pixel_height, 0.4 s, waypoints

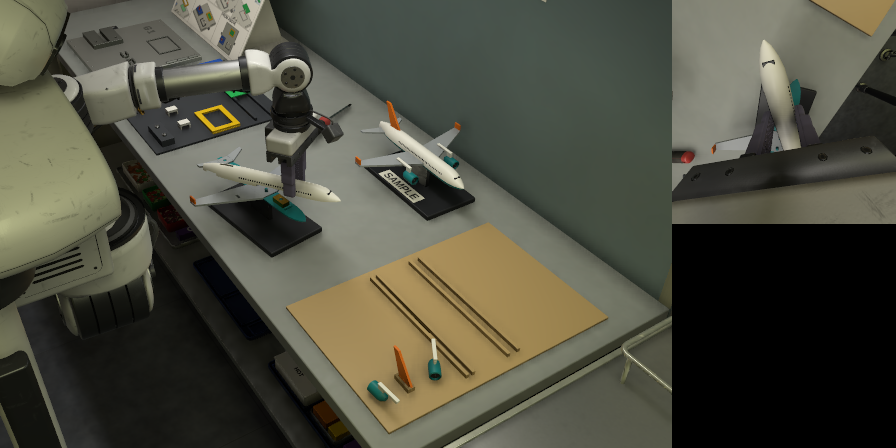R -69 785 1128, 0 100 -1, -38 -1 -92, 30. Base. Camera 907, 0 61 79, 100 0 0

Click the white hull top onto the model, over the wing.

R274177116500551500470 B500500500
